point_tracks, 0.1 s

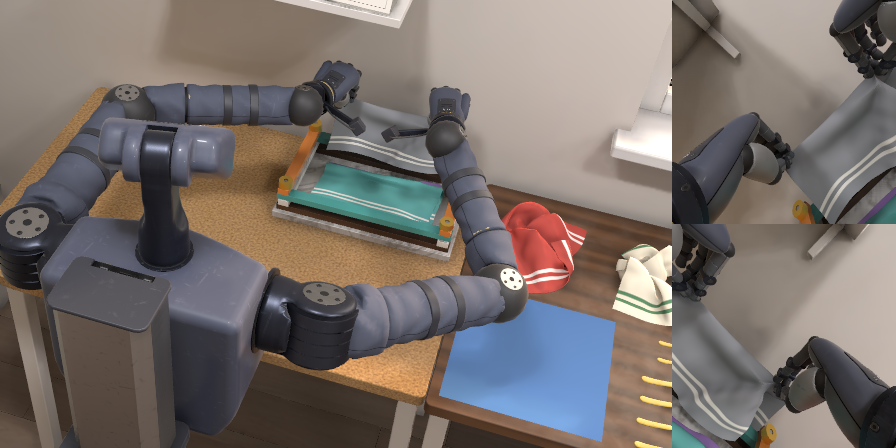R 206 -208 1960, 10 21 97, 6 -98 20, 0, tips 15 33 122, 21 45 124, 5 43 124, -13 47 122, -28 49 110. L 26 -254 1987, 10 21 97, -50 86 -13, 0, tips 14 -40 122, 21 -46 124, 2 -46 125, -13 -47 122, -28 -49 110. Base. Camera 2144, 8 -72 -69
0: (439.0, 97.7, 1.843)
1: (438.7, 122.7, 1.958)
2: (439.1, 113.0, 1.962)
3: (0.015, 0.033, 0.122)
4: (0.021, 0.045, 0.124)
5: (0.005, 0.043, 0.124)
6: (-0.013, 0.047, 0.122)
7: (-0.028, 0.049, 0.110)
10: (342.2, 74.9, 1.870)
11: (345.4, 100.4, 1.985)
12: (350.4, 92.0, 1.988)
13: (0.014, -0.040, 0.122)
14: (0.021, -0.046, 0.124)
15: (0.002, -0.046, 0.125)
16: (-0.013, -0.047, 0.122)
17: (-0.028, -0.049, 0.110)
base: (0.000, 0.000, 0.000)

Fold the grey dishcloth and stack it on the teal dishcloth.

0: (438.7, 100.6, 1.847)
1: (438.3, 125.7, 1.961)
2: (438.7, 116.1, 1.966)
3: (0.018, 0.060, 0.111)
4: (0.018, 0.029, 0.116)
5: (0.005, 0.038, 0.119)
10: (341.8, 77.8, 1.874)
11: (344.7, 103.3, 1.990)
12: (349.7, 95.0, 1.992)
13: (0.019, -0.064, 0.110)
14: (0.019, -0.029, 0.116)
15: (0.005, -0.038, 0.120)
